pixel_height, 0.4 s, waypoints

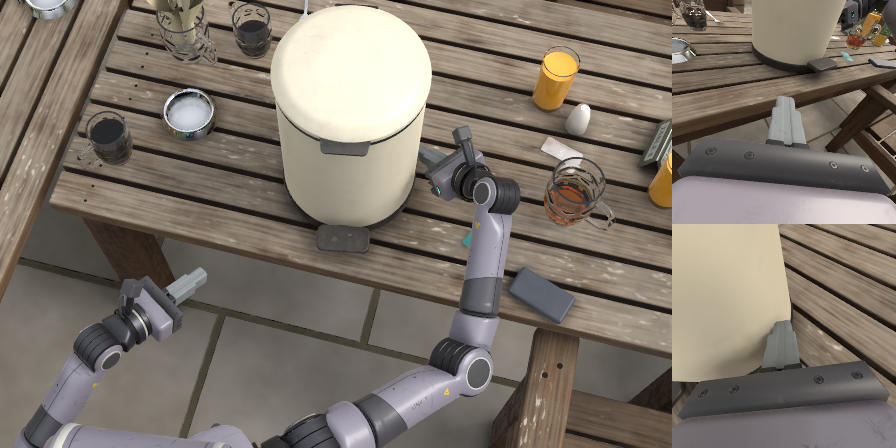R 153 1523 800, -49 57 66, 80 0 60, 0. L -246 1521 562, 69 27 67, 69 0 -72, 0. Camera 1604, -1 92 40, 100 1 0

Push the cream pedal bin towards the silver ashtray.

R390157080499498500500 L197277083
